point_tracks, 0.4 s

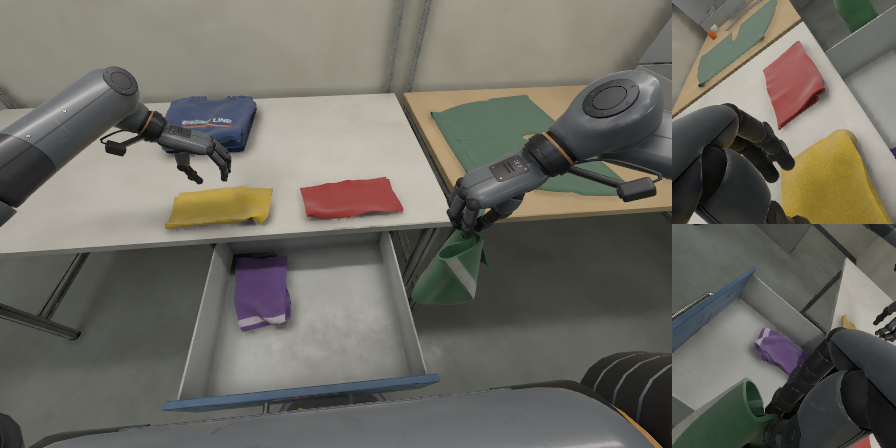R 231 6 439, 1 61 79, -100 7 -5, 1, tips 17 33 123, 24 50 125, 6 52 127, -13 47 121. L -310 -118 624, 3 61 79, -96 23 -14, 42, tips 17 -18 124, 26 -76 125, 6 -76 125, -15 -76 121. Base. Head -5 52. Camera 1365, 0 -61 -79
0: (503.3, 174.1, 0.344)
1: (473.1, 226.1, 0.440)
2: (461.2, 227.0, 0.439)
3: (0.017, 0.033, 0.123)
4: (0.024, 0.050, 0.125)
5: (0.006, 0.052, 0.127)
6: (-0.013, 0.047, 0.121)
10: (185.6, 131.9, 0.529)
11: (196.8, 178.0, 0.619)
12: (222.6, 172.8, 0.628)
13: (0.017, -0.018, 0.124)
14: (0.026, -0.076, 0.125)
15: (0.006, -0.076, 0.125)
16: (-0.015, -0.076, 0.121)
base: (0.000, 0.000, 0.000)
head: (-0.086, 0.908)

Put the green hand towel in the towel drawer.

0: (492.7, 189.8, 0.366)
1: (465.8, 235.9, 0.462)
2: (455.2, 236.8, 0.461)
3: (0.022, 0.072, 0.102)
4: (0.022, 0.024, 0.110)
5: (0.006, 0.036, 0.117)
6: (-0.012, 0.047, 0.121)
10: (185.6, 131.9, 0.529)
11: (196.7, 178.0, 0.619)
12: (222.7, 172.8, 0.628)
16: (-0.016, -0.076, 0.121)
